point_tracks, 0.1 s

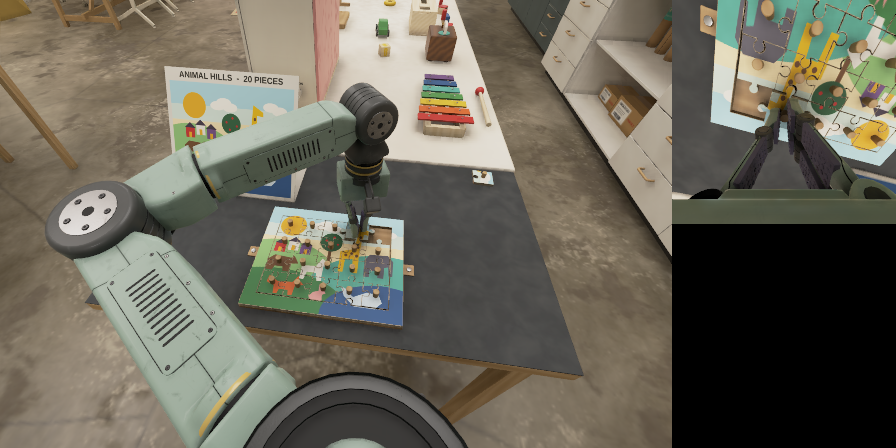R 46 0 645, 0 66 75, -99 12 -11, 8. Base. Camera 528, 0 -66 -75
0: (361.2, 178.4, 0.555)
1: (364.2, 222.2, 0.647)
2: (350.9, 223.9, 0.644)
base: (0.000, 0.000, 0.000)

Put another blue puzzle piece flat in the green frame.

0: (361.0, 181.4, 0.560)
1: (362.2, 224.7, 0.652)
2: (352.6, 225.8, 0.649)
